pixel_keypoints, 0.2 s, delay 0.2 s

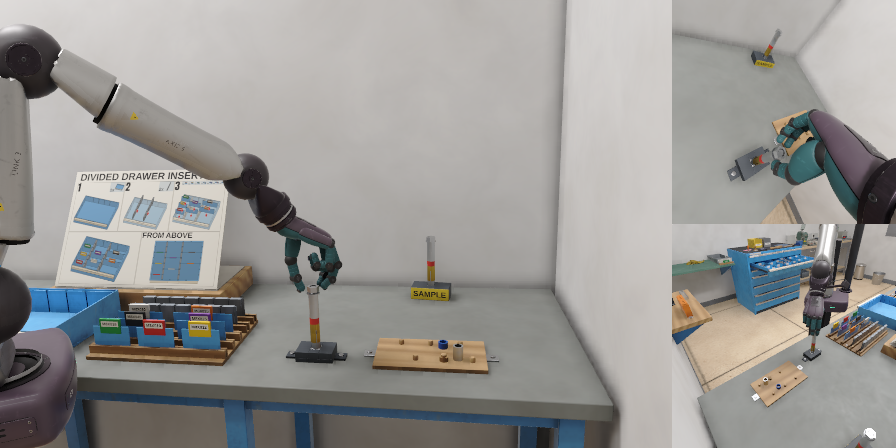R -44 107 1049, 4 98 20, 90 -12 41, 27, tips 15 26 124, 24 68 125, 6 68 125, -10 40 66, -22 40 59. Base. Camera 473, -4 -98 -21

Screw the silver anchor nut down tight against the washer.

R472490497468593485482580511t500500500i500500500m500500500r500500500l501499501 B500500500
